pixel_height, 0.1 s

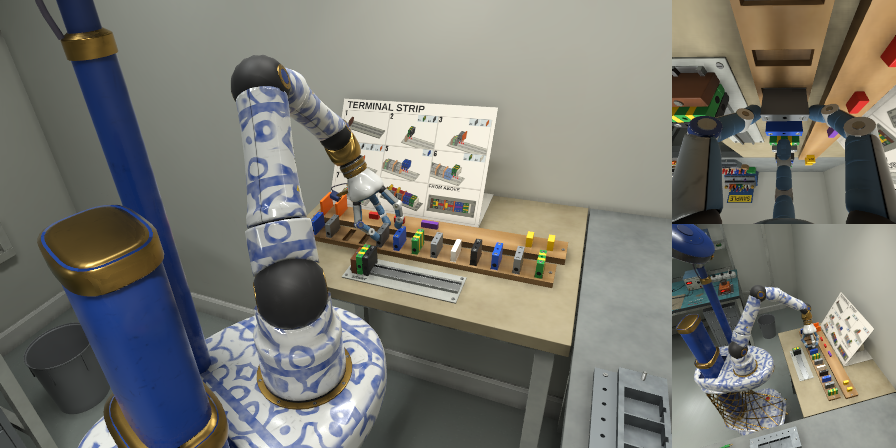R 66 615 1001, 42 88 -21, 79 -23 57, 53, tips 0 -37 147, 33 20 147, -24 14 147. Base. Camera 675, -5 51 86, 100 9 0

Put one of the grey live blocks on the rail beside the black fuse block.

R385219079500500500479t500513497i486491496m507496497 B500500500
